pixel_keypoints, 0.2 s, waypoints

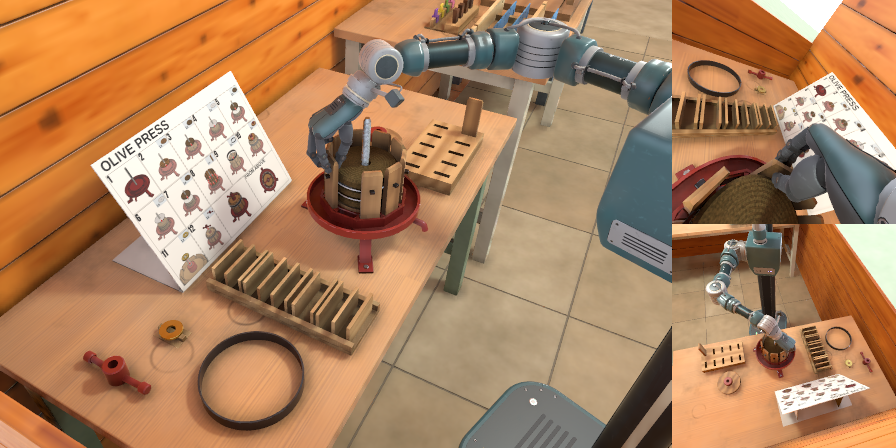R -11 -122 1106, -2 78 62, -93 22 -31, 6, tips 15 34 124, 23 54 126, 7 56 125, -10 43 56, -22 42 51. Base. Camera 838, 1 -75 -67

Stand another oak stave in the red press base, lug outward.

R495330501497409500489412502t501502499i500500499m500500499r501499501l501500500 B500500500
